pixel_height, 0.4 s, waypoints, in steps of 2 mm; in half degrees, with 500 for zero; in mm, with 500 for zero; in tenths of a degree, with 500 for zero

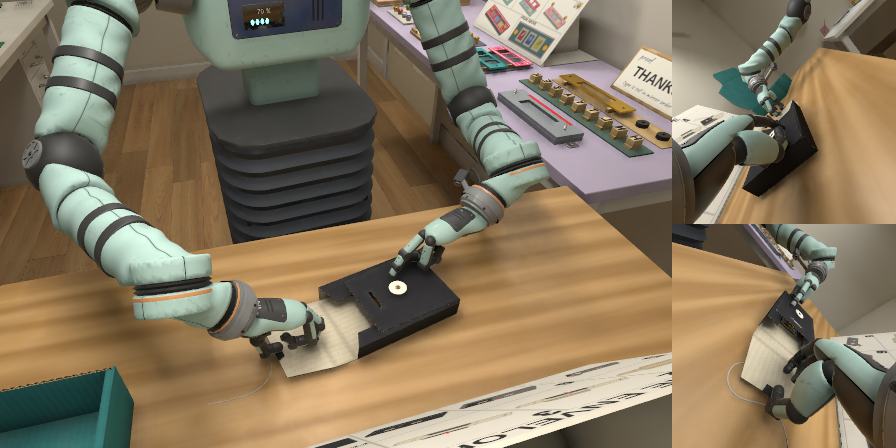R -68 505 365, 7 100 2, 96 -7 28, 11, tips 15 23 90, 14 58 92, 5 37 62. L 118 496 491, -29 94 -20, 76 35 54, 0, tips 28 -65 79, 24 -92 101, 5 -34 54. Base. Camera 1290, -1 63 78, 100 2 0

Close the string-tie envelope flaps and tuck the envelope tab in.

R287360396504500487501t500500500i500499499m500500500 L422273396501500498500t500500500i501503502m500500500 B501500500
